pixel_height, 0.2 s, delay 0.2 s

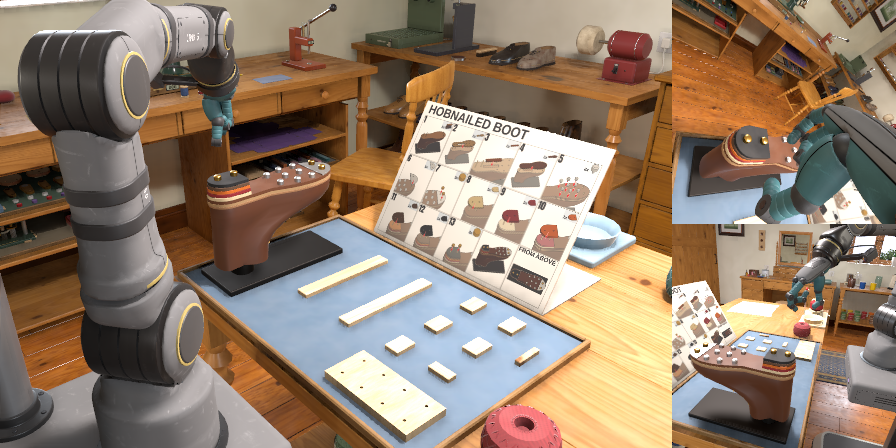R -183 313 953, 0 100 2, 1 -2 100, 28, tips 13 11 91, 13 68 92, 5 36 62. Base. Camera 609, 0 43 90, 100 1 0

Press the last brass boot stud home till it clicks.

R216135313499500500501t500500500i500500500m499500500 B500500500
